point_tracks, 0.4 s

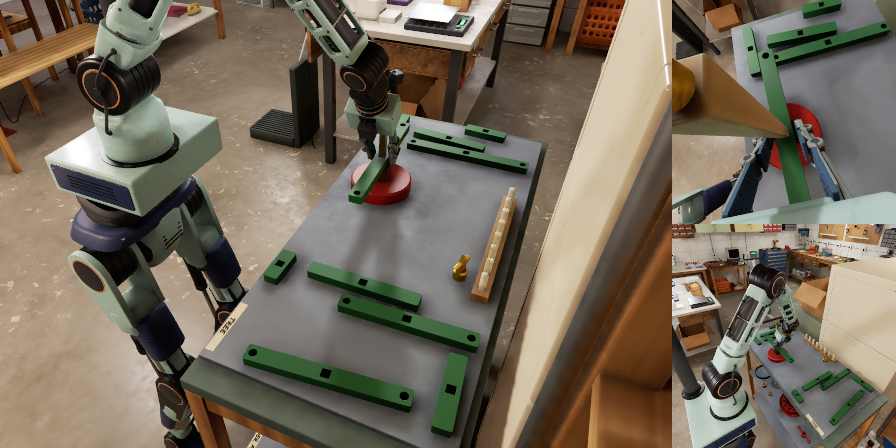R 102 -158 1118, 19 40 90, 92 26 -31, 39. Base. Camera 707, -1 -77 -64
0: (374.6, 120.3, 1.010)
1: (368.6, 149.0, 1.127)
2: (393.6, 154.6, 1.109)
base: (0.000, 0.000, 0.000)

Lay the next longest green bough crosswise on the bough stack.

0: (374.0, 118.5, 1.006)
1: (367.4, 147.4, 1.123)
2: (393.8, 153.3, 1.104)
